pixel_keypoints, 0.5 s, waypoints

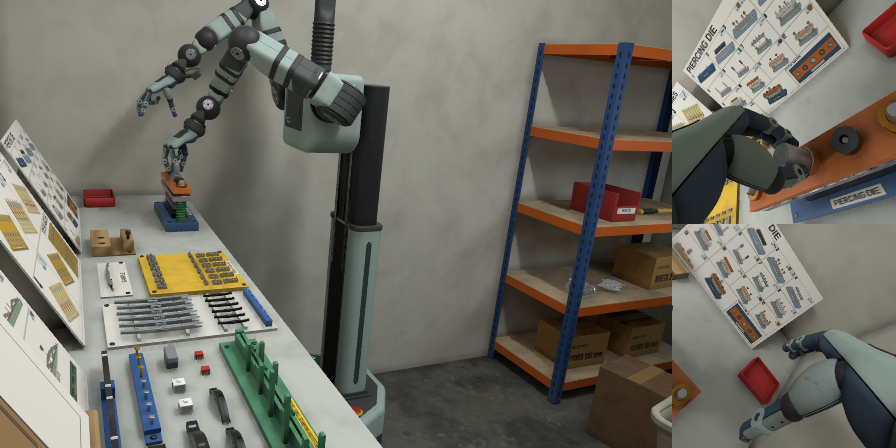R -540 -336 1737, -8 96 26, -86 6 -50, 81, tips 13 -11 103, 20 89 104, 5 90 105, -9 34 55. L -468 -162 1663, -8 96 27, 75 -11 65, 18, tips 13 -22 104, 20 -52 105, 6 -53 105, -9 -35 47. Base. Camera 470, 8 -96 -26

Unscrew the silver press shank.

R323273500t500500500i500500500m500500500r500500500 L340354500343415497336416502t502489498i499506498m499507498r500499500 B500500500
